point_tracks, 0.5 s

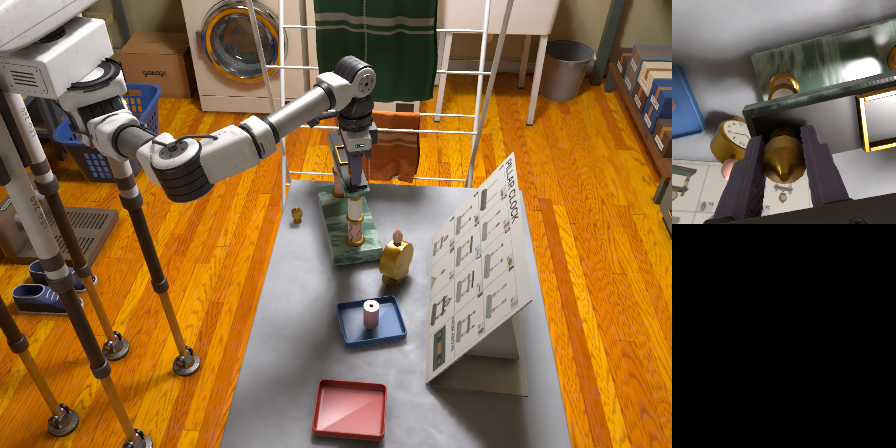R 39 -107 1296, 2 75 66, -16 -65 75, 27. Camera 1005, -2 -75 -66
0: (353.5, 123.6, 1.218)
1: (355.7, 178.9, 1.279)
2: (351.6, 165.9, 1.314)

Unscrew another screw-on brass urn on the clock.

0: (353.8, 124.2, 1.218)
1: (360.8, 181.0, 1.274)
2: (347.8, 165.5, 1.318)
